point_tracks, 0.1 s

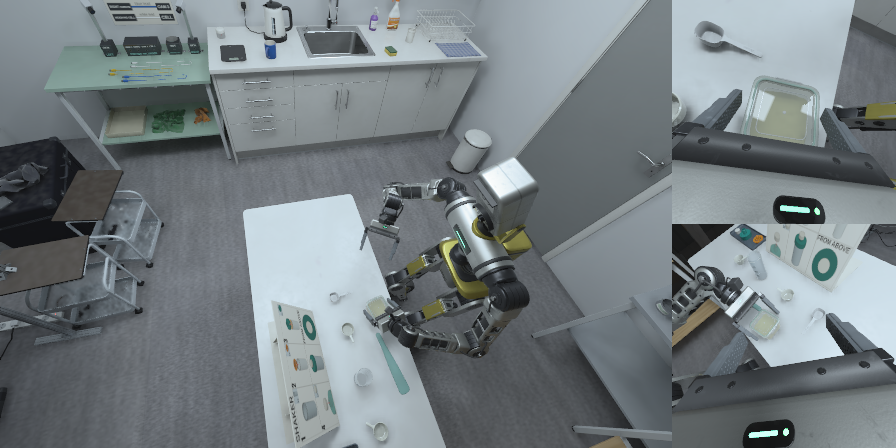R 159 112 1111, -30 95 8, -95 -31 10, 110. L 180 358 1207, -40 -26 88, 89 -33 31, 110. Base. Camera 1231, 9 -55 -83
0: (384.8, 222.5, 1.101)
1: (391.0, 256.5, 1.104)
2: (359.5, 246.0, 1.117)
10: (392.9, 321.9, 1.102)
11: (389.2, 299.7, 1.228)
12: (363.7, 312.4, 1.187)
base: (0.000, 0.000, 0.000)

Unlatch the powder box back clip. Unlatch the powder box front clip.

0: (384.5, 222.9, 1.102)
1: (390.9, 256.8, 1.106)
2: (359.5, 246.5, 1.118)
10: (393.1, 322.1, 1.101)
11: (389.4, 299.8, 1.226)
12: (363.8, 312.5, 1.186)
